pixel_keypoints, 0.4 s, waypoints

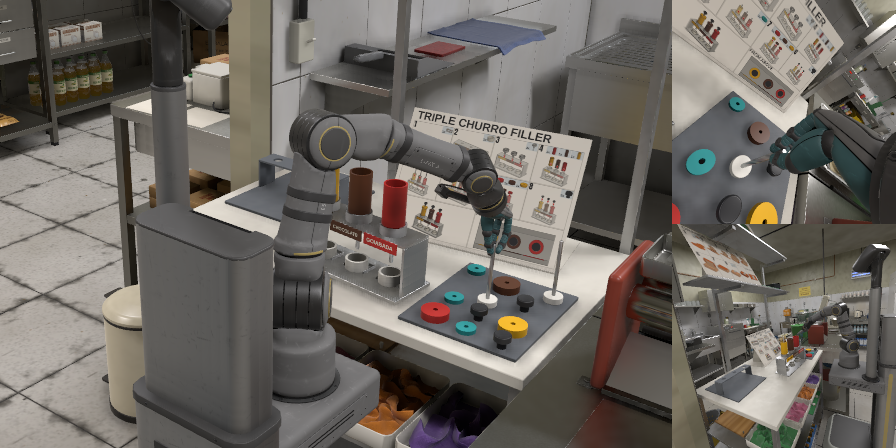R 304 46 1759, -4 91 41, 70 -27 66, 1, tips 12 31 105, 19 42 106, 5 46 105. Base. Camera 890, 3 -91 -41

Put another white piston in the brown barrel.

R645326476636417478640415476t501503500i500501500m500499500 B500500500
